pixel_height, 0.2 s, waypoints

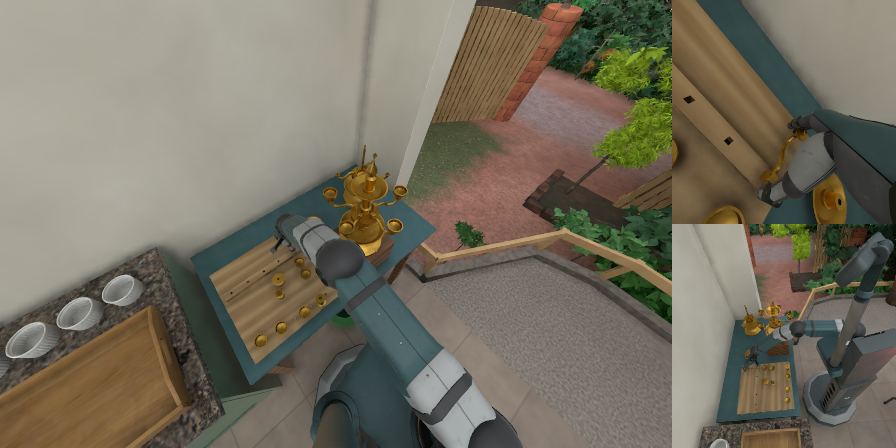R -206 849 459, 21 97 -12, -67 24 70, 96, tips 15 4 124, 23 119 118, 4 122 122. Base. Head 40 56. Camera 895, 0 83 56, 100 0 0

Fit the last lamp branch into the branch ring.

R287245046500500500478t500504500i498475507m500473503 B500500500
